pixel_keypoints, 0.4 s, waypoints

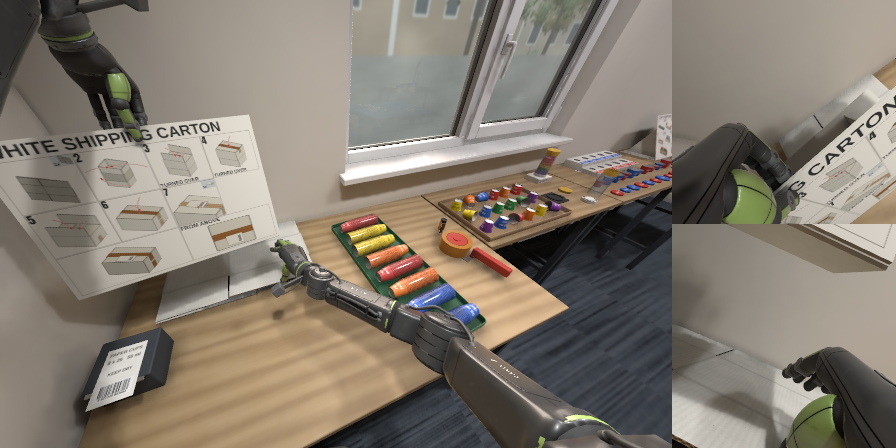R -189 131 739, -53 37 77, -33 -92 22, 96, tips 21 -19 121, 21 100 126, 4 103 125, -12 99 121, -28 99 105. L -373 -169 425, 11 92 38, 37 32 -87, 0, tips 15 -38 123, 20 -50 125, 4 -50 124, -13 -47 121, -27 -48 109. Base. Head -5 38. Camera 620, 0 -79 -61

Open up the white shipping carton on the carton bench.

R451555448446577493437530459t495507503i500506498m500503500r500507500l500506498 L273252499302365499306366499t503469484i498525485m500503498r501505498l499499501 E495500
